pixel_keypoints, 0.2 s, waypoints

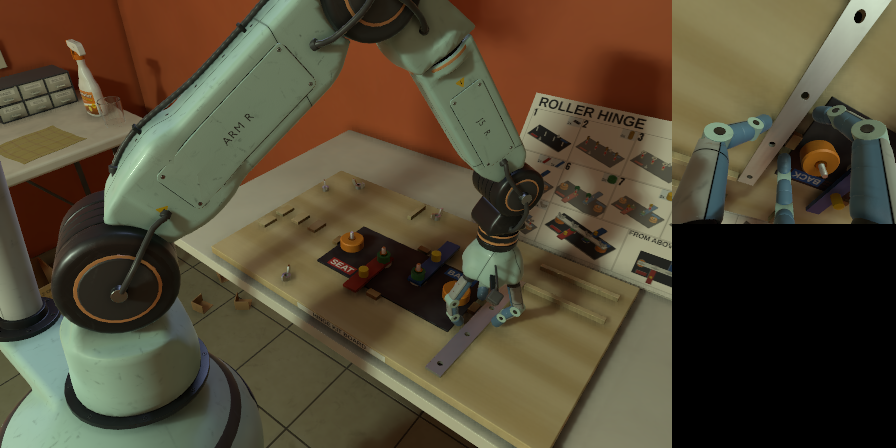R 248 148 835, 4 82 57, -73 -37 58, 60, tips 0 -24 147, 39 22 146, -39 23 147. Base. Camera 650, -4 -82 -57

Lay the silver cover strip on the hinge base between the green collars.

R655549502669650500624614503t500500500i499500501m500500500 B500500500
